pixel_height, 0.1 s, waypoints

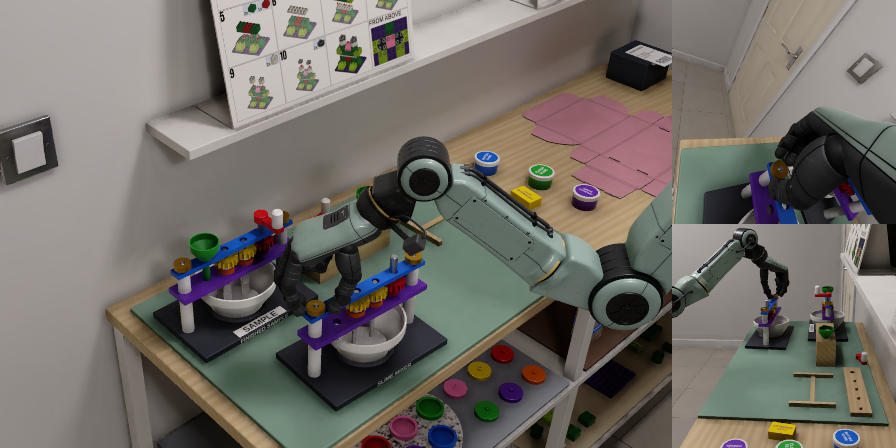R -7 834 995, -8 100 0, -100 -8 -1, 31, tips 19 31 148, 30 81 150, 8 80 150, -13 48 79. Base. Camera 1000, 1 57 82, 100 -3 0

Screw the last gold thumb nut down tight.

R315301166500501500495t500502500i500497500m500498500r500501500
